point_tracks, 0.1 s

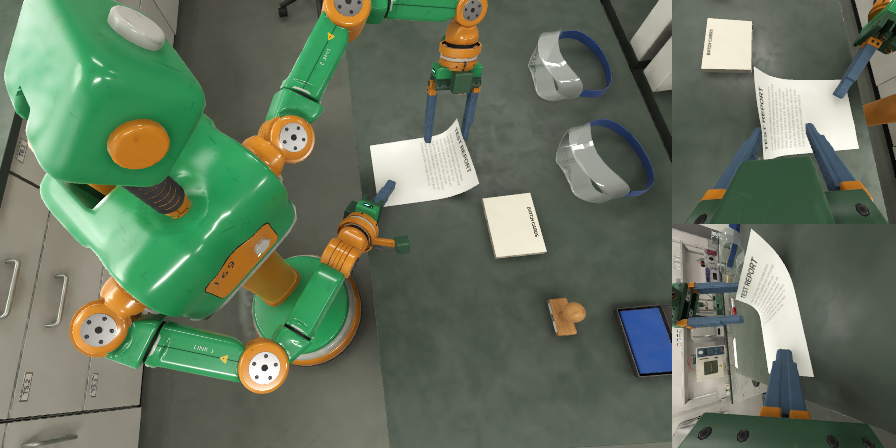R 109 -75 817, 44 -57 69, -10 73 67, 0. L 220 -178 798, 3 78 63, -99 9 -6, 62. Camera 1610, -13 -35 -93
0: (365.3, 219.6, 0.734)
1: (389.4, 182.4, 0.810)
2: (387.5, 190.1, 0.824)
10: (454.9, 72.7, 0.723)
11: (425.0, 135.3, 0.796)
12: (465.4, 132.3, 0.801)

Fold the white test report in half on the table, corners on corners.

0: (365.9, 220.0, 0.737)
1: (389.8, 183.2, 0.814)
2: (387.8, 191.1, 0.827)
10: (459.3, 75.8, 0.726)
11: (425.9, 136.2, 0.800)
12: (465.2, 134.4, 0.809)
